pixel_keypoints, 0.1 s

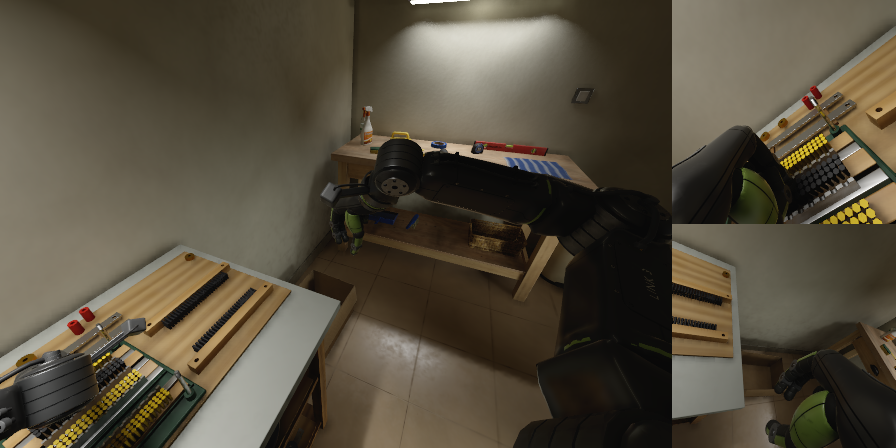R 25 40 547, 0 85 53, -50 -46 73, 30, tips 15 24 124, 24 69 125, 6 69 125, -10 40 66, -21 39 59. L -475 300 474, -22 76 61, 88 42 -20, 0, tips 21 -43 80, 18 -44 123, 6 -44 74, -10 -40 66, -22 -39 60. Base. Camera 590, 0 -84 -54

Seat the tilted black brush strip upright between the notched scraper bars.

R511450500517537496504517505t501500500i500500500m500500500r500500500l500500500 L208696490242744491234735491t501500501i499494502m500500500r500500500l500500501 B500500500
